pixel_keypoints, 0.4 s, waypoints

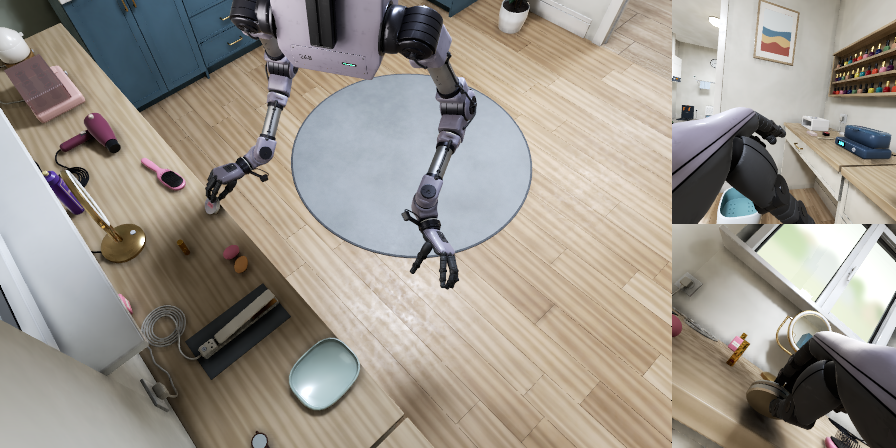R -423 -89 1604, -54 78 32, -54 -3 -84, 12, tips 15 29 124, 21 56 126, 5 56 125, -11 40 65, -27 37 59. L 266 152 1317, -29 95 9, -64 -26 72, 96, tips 15 12 123, 26 -105 124, 5 -106 125, -16 -106 122, -40 -102 103. Base. Camera 1335, -6 -53 -84

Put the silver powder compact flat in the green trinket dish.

R392409481378452478373451484t502520494i499489496m500493496r500500496l500500496 L604518500 B500500500
